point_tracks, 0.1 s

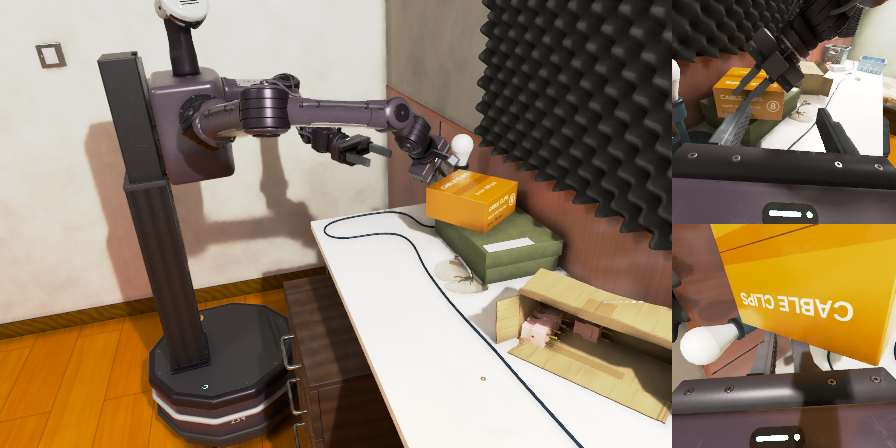R 273 -119 1278, 48 40 78, -51 85 -12, 16. L 108 -175 1304, 70 35 -63, -72 35 -60, 75. Camera 1388, -7 -89 -45
0: (425.0, 153.2, 1.184)
1: (444.2, 171.1, 1.280)
2: (437.4, 182.9, 1.275)
10: (343.6, 145.3, 1.380)
11: (363.6, 161.6, 1.276)
12: (387.7, 151.7, 1.333)

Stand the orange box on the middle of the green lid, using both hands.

0: (431.4, 154.8, 1.173)
1: (450.3, 172.7, 1.268)
2: (443.5, 184.6, 1.264)
10: (343.7, 145.3, 1.380)
11: (363.7, 161.7, 1.276)
12: (387.8, 151.8, 1.333)
